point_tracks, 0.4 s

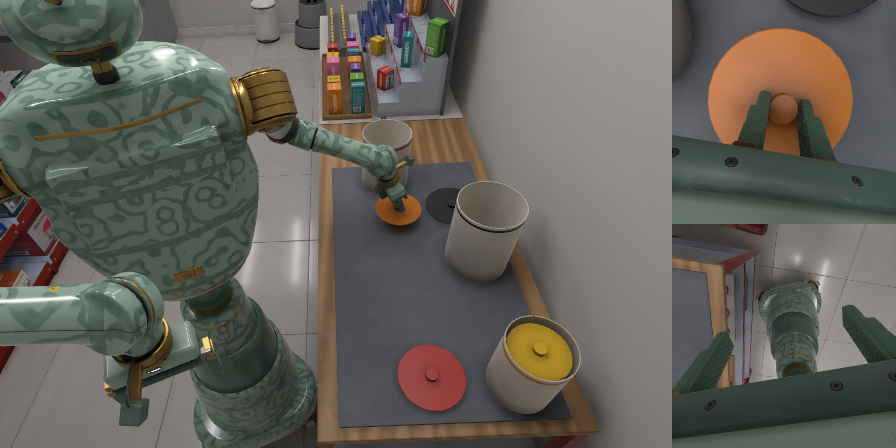R -235 242 612, 4 69 73, -92 31 -25, 110. L 199 -61 1302, 35 55 75, 35 67 -65, 27. Base. Camera 982, -4 -69 -72
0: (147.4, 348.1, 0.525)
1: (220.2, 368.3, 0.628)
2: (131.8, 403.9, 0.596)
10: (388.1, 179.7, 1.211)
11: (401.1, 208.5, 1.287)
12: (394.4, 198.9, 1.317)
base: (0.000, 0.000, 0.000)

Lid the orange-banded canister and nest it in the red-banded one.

0: (147.1, 348.6, 0.524)
1: (220.0, 368.7, 0.627)
2: (131.5, 404.3, 0.595)
10: (393.2, 187.1, 1.129)
11: (404.9, 215.5, 1.210)
12: (402.5, 210.8, 1.223)
